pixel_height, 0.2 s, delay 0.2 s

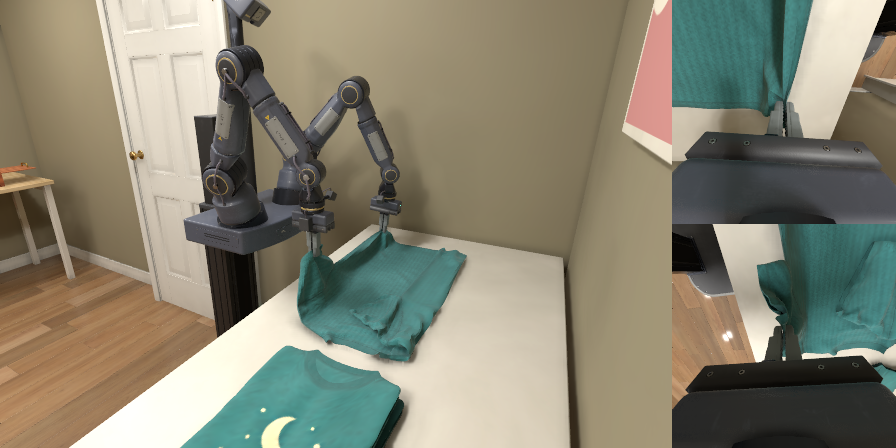R -64 431 960, 1 100 0, 86 0 -50, 4. L 181 514 1360, -7 100 4, -87 -8 48, 3. Base. Camera 580, 0 34 94, 100 1 0

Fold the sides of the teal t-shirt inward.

R328249165501511503496 L388226076505500508503 B500500500
